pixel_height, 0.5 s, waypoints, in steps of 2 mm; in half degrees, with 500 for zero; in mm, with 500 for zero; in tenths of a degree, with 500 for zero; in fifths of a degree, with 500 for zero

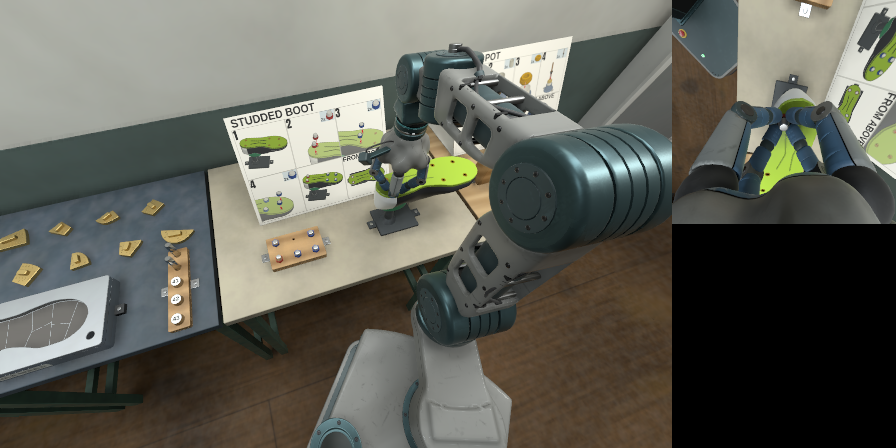R 137 504 427, 0 100 0, 26 0 97, 15, tips 0 -17 157, 17 0 158, 0 17 158, -17 0 157. Base. Head 25 57. Camera 1494, 0 84 54, 100 0 0

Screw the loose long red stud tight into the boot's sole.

R393185495500628500485t500505497i492500496m500492496r507500496
